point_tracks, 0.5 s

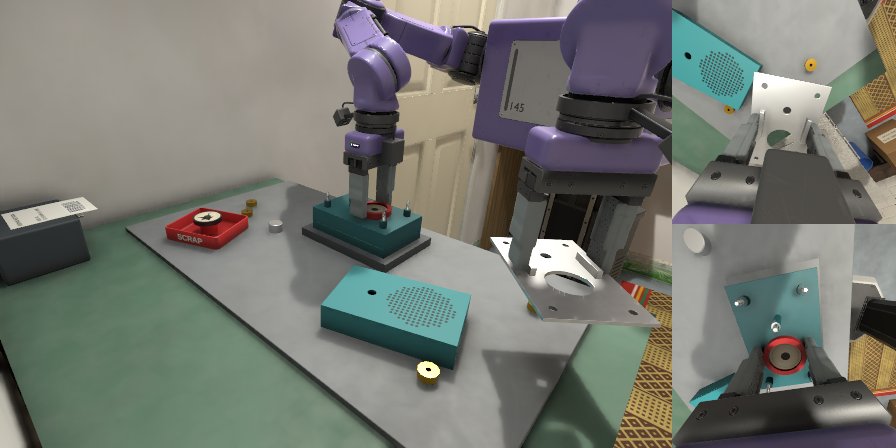R 60 -34 659, -1 91 42, 69 -29 66, 57. L 224 31 390, -2 91 42, 100 4 -5, 67. Base. Camera 325, 2 -91 -42
0: (374.5, 131.3, 0.608)
1: (355.7, 208.9, 0.633)
2: (384.3, 197.0, 0.684)
10: (593.7, 134.2, 0.340)
11: (603.3, 256.4, 0.388)
12: (514.0, 252.5, 0.392)
base: (0.000, 0.000, 0.000)

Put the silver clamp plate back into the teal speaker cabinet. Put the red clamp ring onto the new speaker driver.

0: (374.1, 131.7, 0.609)
1: (352.2, 210.5, 0.628)
2: (386.4, 196.4, 0.690)
10: (592.9, 133.7, 0.340)
11: (597.4, 255.6, 0.388)
12: (518.6, 252.2, 0.392)
